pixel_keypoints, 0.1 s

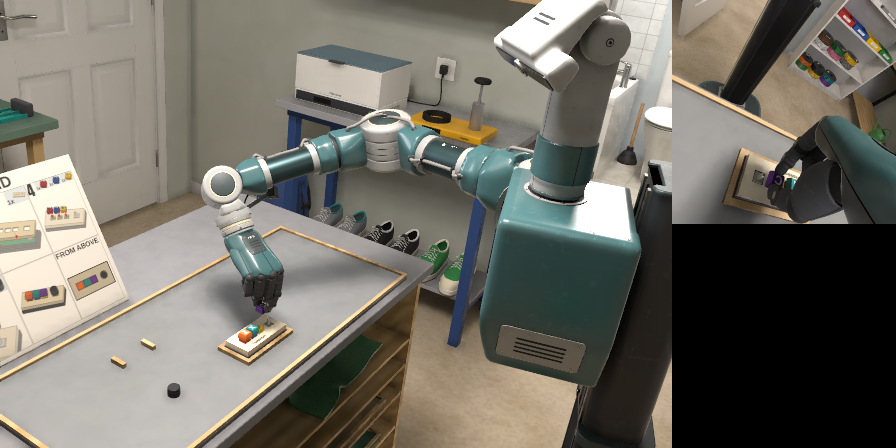R -133 144 1262, -7 90 42, 71 34 -62, 4, tips 15 33 124, 16 58 125, 7 45 63, -10 42 56, -22 42 51. Base. Camera 762, 8 -90 -43

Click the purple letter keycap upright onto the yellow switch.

R424539484419624482427629487t502511497i502488496m500500500r500500500l501499501 B500500500
